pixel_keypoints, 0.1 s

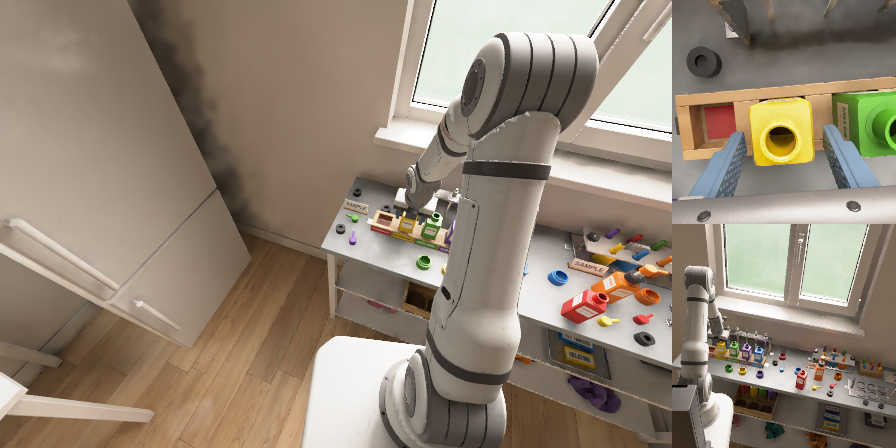R 236 -20 852, 9 41 91, 93 29 -23, 62. Base. Camera 750, 0 -62 -79

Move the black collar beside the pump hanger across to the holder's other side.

R581453475 B500500500
